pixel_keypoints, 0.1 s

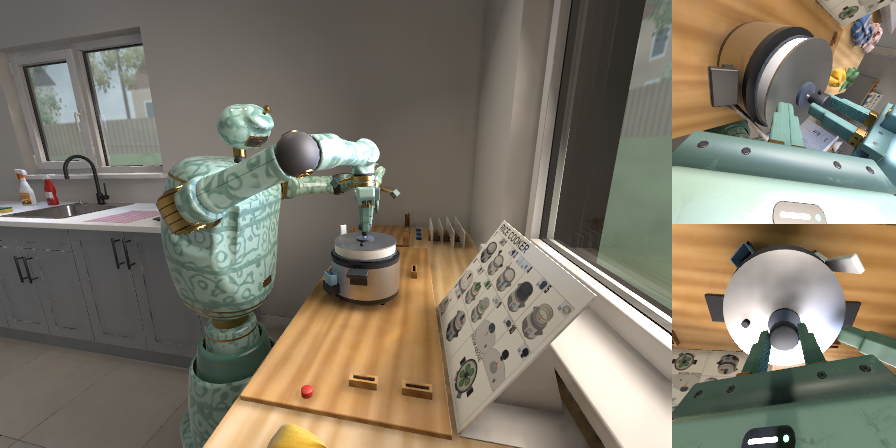R 86 7 910, 4 97 23, -3 -23 97, 38. L 108 -5 999, -14 86 -50, -18 -52 -84, 0. Base. Camera 457, -3 -97 -24

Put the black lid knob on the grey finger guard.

R526443500529504507526499494 L534454499 B500500500
